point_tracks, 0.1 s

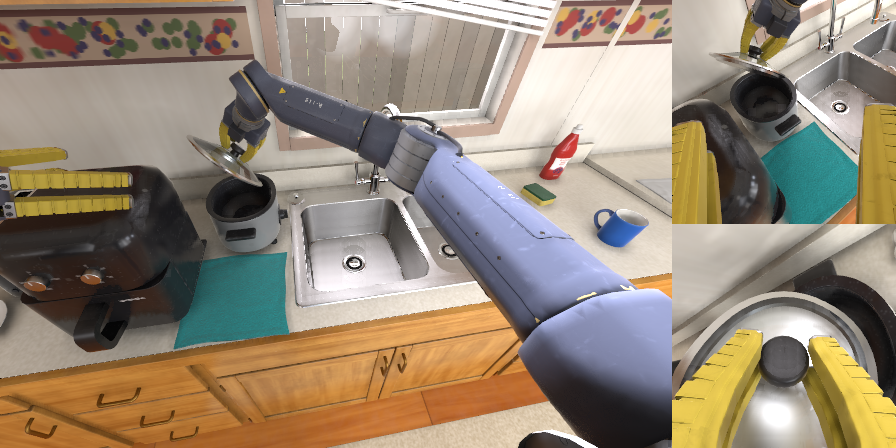R -264 -203 741, -46 25 85, 77 59 24, 34. L -334 -67 385, 36 -24 90, 91 30 -29, 110. Camera 640, 0 -73 -68
0: (245.2, 123.0, 0.639)
1: (228.8, 141.4, 0.735)
2: (245.7, 154.4, 0.748)
10: (-39.1, 185.0, 0.277)
11: (129.1, 187.4, 0.366)
12: (67.6, 163.9, 0.404)

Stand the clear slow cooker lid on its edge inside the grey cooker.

0: (247.3, 120.2, 0.639)
1: (234.8, 143.9, 0.736)
2: (240.4, 149.6, 0.740)
10: (-39.3, 185.0, 0.277)
11: (129.0, 187.4, 0.366)
12: (67.5, 163.9, 0.403)
